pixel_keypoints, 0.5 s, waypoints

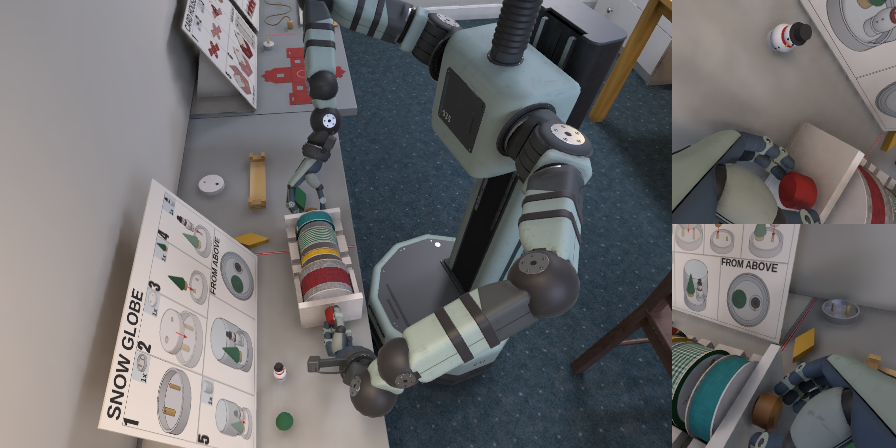R -56 -31 1026, 33 94 11, -94 32 10, 40, tips 12 13 105, 18 66 106, 3 66 105, -11 66 102. L -4 179 859, -17 -77 62, 18 -64 -74, 41, tips 13 -12 104, 20 -66 105, 5 -66 105, -8 -34 55. Base. Camera 839, 0 -63 -77

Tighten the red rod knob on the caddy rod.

R476398505490479512461479488t500500500i500500500m500500500r500499500 L508733500491631501501647498t500500500i500500500m501500500r500500500 B500500500
